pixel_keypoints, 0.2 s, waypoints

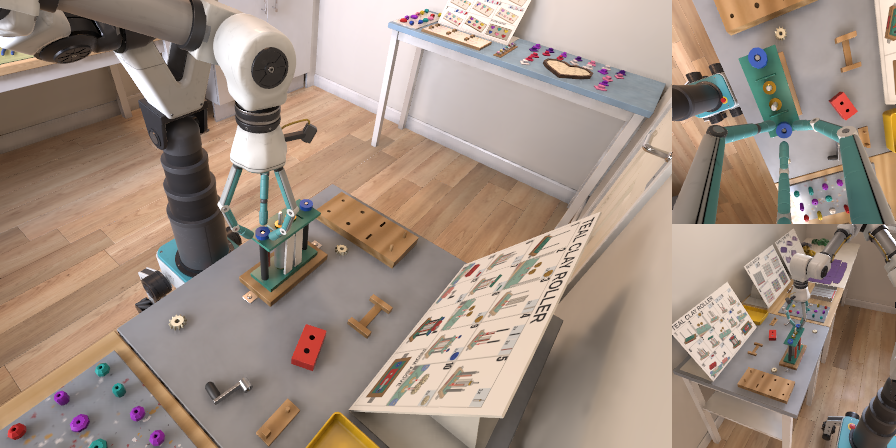R -128 8 661, -11 72 69, 3 69 -72, 30, tips 0 -22 200, 19 11 200, -19 11 199. Base. Camera 637, 10 -72 -69

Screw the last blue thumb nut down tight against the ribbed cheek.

R423421499419494491432517509t500500500i500500500m500500500 B500500500
